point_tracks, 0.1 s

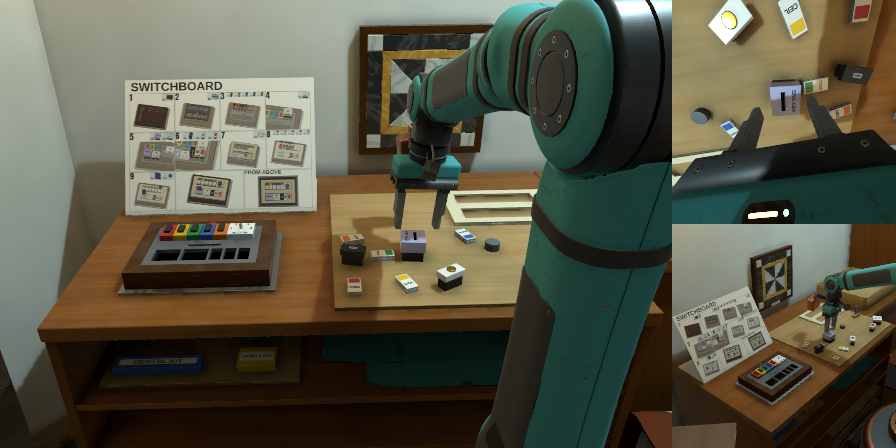R 148 -5 1010, -8 88 46, -99 0 -15, 61. Camera 1318, -1 -89 -46
0: (426.2, 158.4, 0.955)
1: (437.6, 220.3, 1.016)
2: (394.4, 220.1, 1.004)

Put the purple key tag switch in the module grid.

0: (417.5, 157.9, 0.956)
1: (436.0, 220.4, 1.009)
2: (391.1, 219.7, 1.013)
